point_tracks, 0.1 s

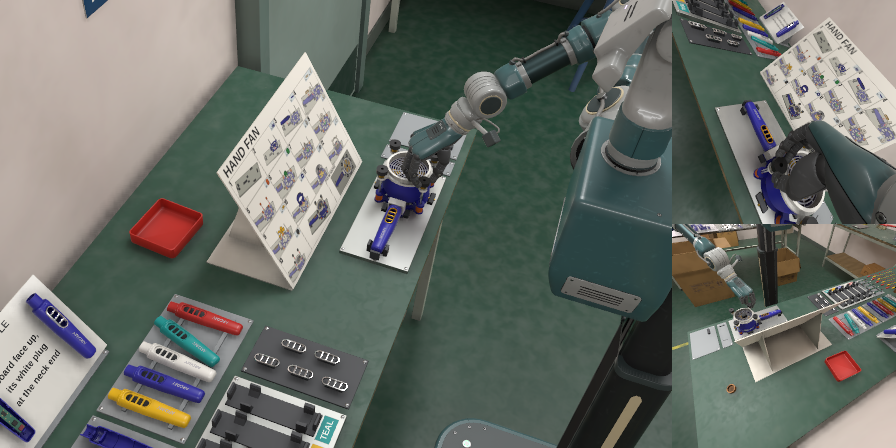R 188 -95 1645, -4 69 72, -98 13 -18, 18, tips 15 30 124, 23 63 125, 6 63 125, -10 43 56, -22 41 51. Base. Camera 1963, 5 -69 -72
0: (431.1, 134.0, 1.559)
1: (432.5, 176.9, 1.648)
2: (415.3, 179.0, 1.642)
3: (0.015, 0.030, 0.124)
4: (0.023, 0.063, 0.125)
5: (0.006, 0.063, 0.125)
6: (-0.010, 0.043, 0.056)
7: (-0.022, 0.041, 0.051)
base: (0.000, 0.000, 0.000)

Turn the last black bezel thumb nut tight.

0: (431.3, 134.1, 1.559)
1: (429.4, 178.0, 1.646)
2: (418.3, 177.7, 1.646)
3: (0.016, 0.041, 0.121)
4: (0.022, 0.058, 0.123)
5: (0.006, 0.057, 0.123)
7: (-0.021, 0.041, 0.051)
